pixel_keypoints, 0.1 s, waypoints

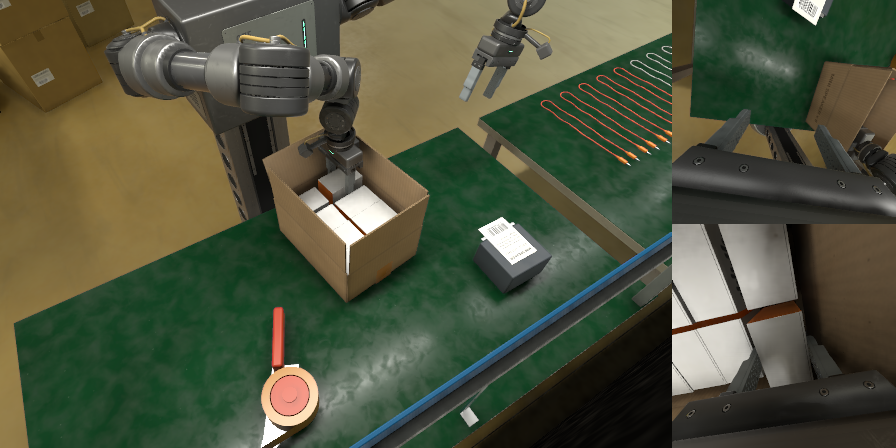R 11 -108 1031, 2 61 79, -61 -62 49, 59. L 325 -299 955, -26 74 62, -75 25 -61, 90. Base. Camera 875, -2 -61 -79

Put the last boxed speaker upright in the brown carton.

R503386514512452515495428511 L666225500626306500652302500 B500500500
